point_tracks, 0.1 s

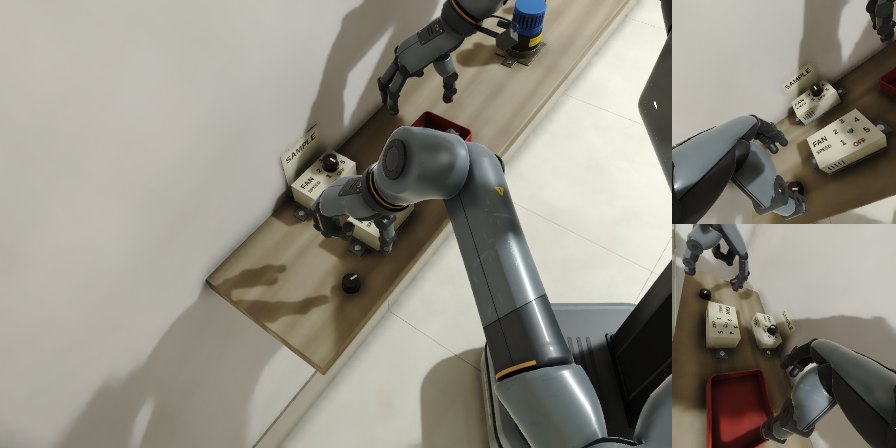R 140 -207 911, 10 57 82, -99 14 2, 74, tips 17 1 124, 28 92 125, 6 92 125, -13 40 67. L 31 13 785, 11 64 76, 86 32 -39, 72, tips 17 -3 123, 28 -91 124, 6 -90 124, -13 -40 66. Base. Camera 737, -9 -58 -81
0: (421.6, 37.3, 0.813)
1: (447.6, 94.3, 0.910)
2: (391.0, 102.6, 0.912)
3: (0.017, 0.001, 0.124)
4: (0.028, 0.092, 0.125)
5: (0.006, 0.092, 0.125)
6: (-0.013, 0.040, 0.067)
10: (349.0, 172.7, 0.693)
11: (385.1, 243.2, 0.766)
12: (329.0, 222.1, 0.803)
13: (0.017, -0.003, 0.123)
14: (0.028, -0.091, 0.124)
15: (0.006, -0.090, 0.124)
16: (-0.013, -0.040, 0.066)
base: (0.000, 0.000, 0.000)

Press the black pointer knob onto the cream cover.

0: (421.6, 37.3, 0.813)
1: (447.5, 94.3, 0.910)
2: (391.1, 102.5, 0.912)
10: (342.7, 203.1, 0.692)
11: (379.4, 266.3, 0.772)
12: (322.1, 245.4, 0.803)
13: (0.017, -0.002, 0.123)
15: (0.006, -0.091, 0.124)
